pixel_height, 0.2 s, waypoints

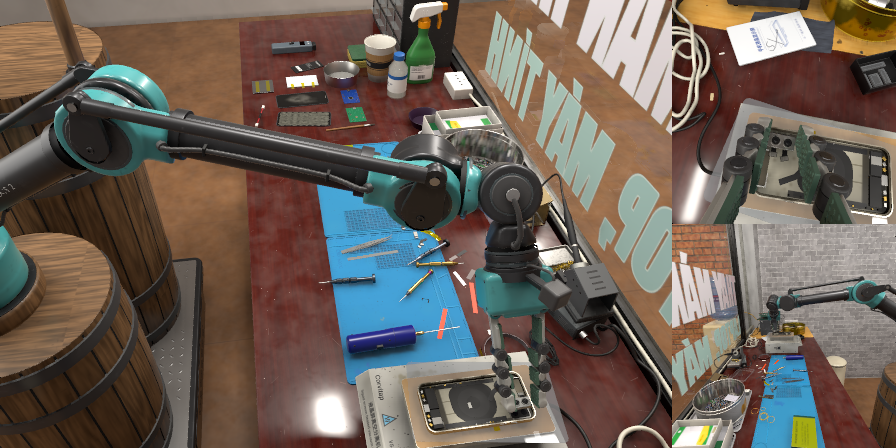R 234 635 361, 12 80 -59, -99 5 -13, 26. Camera 802, 0 69 73, 100 0 0

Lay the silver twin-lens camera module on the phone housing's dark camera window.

R521398156501499499494
